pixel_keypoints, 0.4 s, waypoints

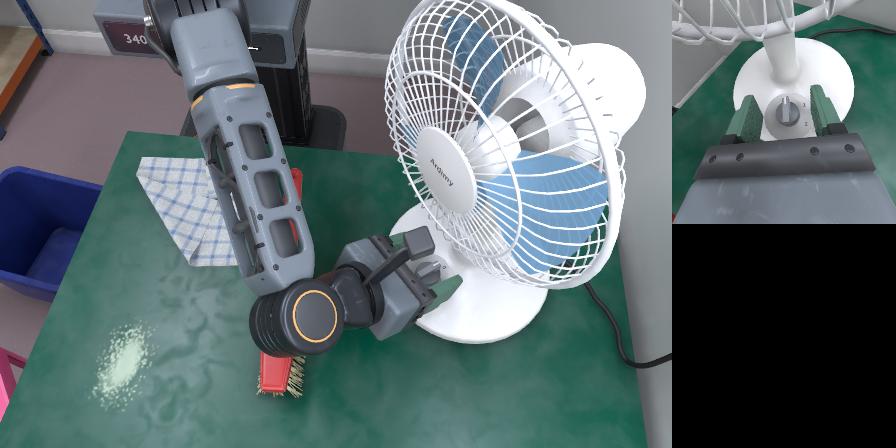R 106 50 621, 77 -22 60, 55 71 -44, 60. Camera 1380, -2 -51 -86

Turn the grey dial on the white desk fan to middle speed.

R515608503580542489601580517
